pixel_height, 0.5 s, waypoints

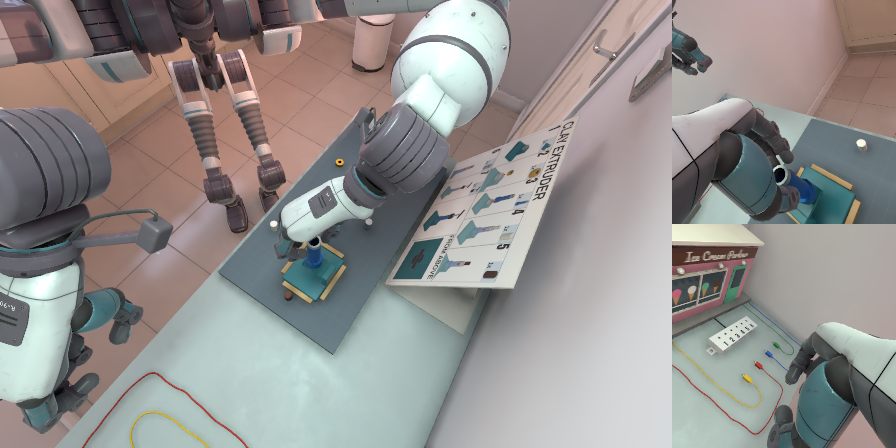R -247 429 38, 0 100 0, -38 0 -93, 18, tips 24 32 134, 26 85 135, 8 54 93. L -9 523 241, 2 100 1, 92 -2 40, 31, tips 22 -32 153, 33 -83 155, 9 -83 154. Camera 689, 5 88 47, 100 -6 0

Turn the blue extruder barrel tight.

R107358259500500500501t500500500i499500500m500500500 L312240168498423501501t500500500m500500500
